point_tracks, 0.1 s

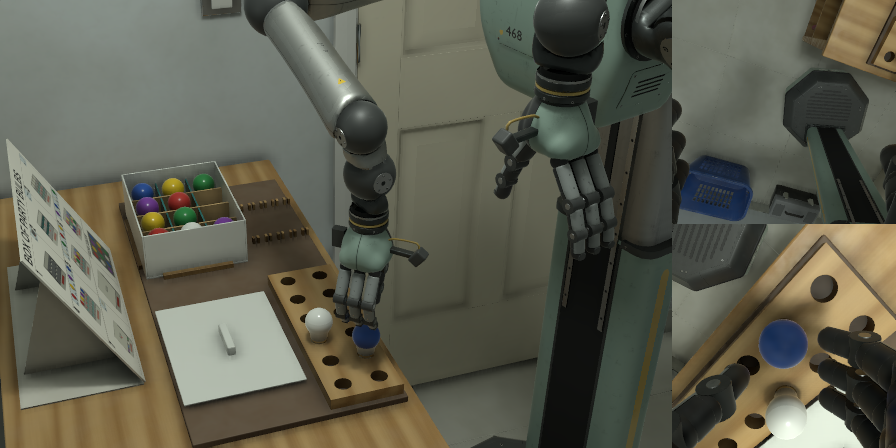R 49 129 1529, 0 87 50, -40 46 -79, 46, tips 0 -33 145, 23 31 146, 0 31 147, -23 31 146. L 246 -14 1140, 0 86 51, -55 -42 72, 126, tips 0 76 145, 23 -74 147, 0 -74 147, -23 -74 147. Base. Camera 1014, 0 -86 -51
0: (367.3, 239.5, 1.469)
1: (373.7, 294.3, 1.555)
2: (358.0, 316.3, 1.503)
3: (0.000, -0.033, 0.145)
4: (0.023, 0.031, 0.146)
5: (0.000, 0.031, 0.147)
6: (-0.023, 0.031, 0.146)
10: (557.5, 117.4, 1.079)
11: (503.5, 186.6, 1.193)
12: (591.7, 238.7, 1.087)
13: (0.000, 0.076, 0.145)
14: (0.023, -0.074, 0.147)
15: (0.000, -0.074, 0.147)
16: (-0.023, -0.074, 0.147)
base: (0.000, 0.000, 0.000)

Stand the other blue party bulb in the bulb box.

0: (367.2, 241.6, 1.471)
1: (373.6, 296.1, 1.557)
2: (357.9, 318.2, 1.505)
10: (557.6, 117.5, 1.079)
11: (503.6, 186.7, 1.193)
12: (591.8, 238.9, 1.087)
